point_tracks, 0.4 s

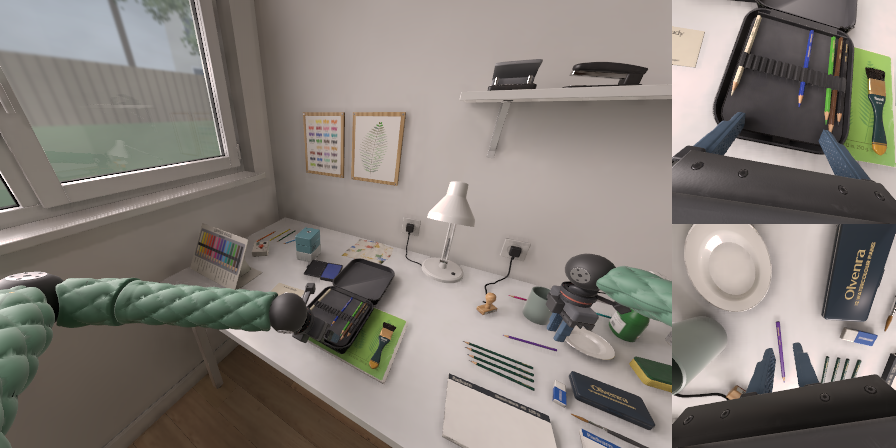R 621 305 668, 0 90 43, -25 41 -88, 26. L -49 316 707, 29 54 79, 86 22 -47, 104. Base. Camera 640, 0 -90 -43
0: (573.4, 298.4, 0.617)
1: (550.7, 324.7, 0.688)
2: (559.8, 337.9, 0.648)
10: (302.4, 320.2, 0.612)
11: (336.2, 338.2, 0.678)
12: (302.1, 320.4, 0.736)
base: (0.000, 0.000, 0.000)

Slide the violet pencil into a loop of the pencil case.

0: (584.9, 302.7, 0.614)
1: (561.7, 328.6, 0.686)
2: (568.6, 341.5, 0.647)
10: (303.3, 322.4, 0.618)
11: (336.5, 340.2, 0.684)
12: (302.4, 322.5, 0.741)
